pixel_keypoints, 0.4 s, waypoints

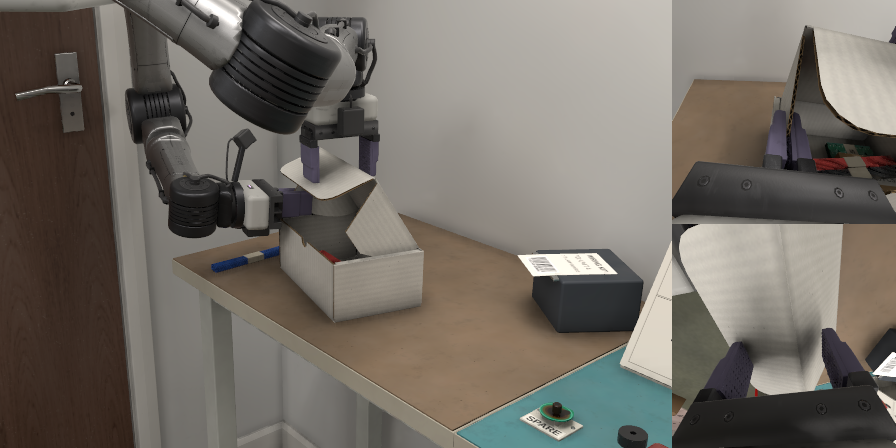R 5 -79 1126, 0 95 32, 92 -13 38, 76. L -52 -35 1242, 92 -5 38, 38 31 -87, 2. Base. Camera 480, 0 -95 -32

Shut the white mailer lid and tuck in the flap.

R504294501475424502533414500 L392470500468468501464463498 B500500500
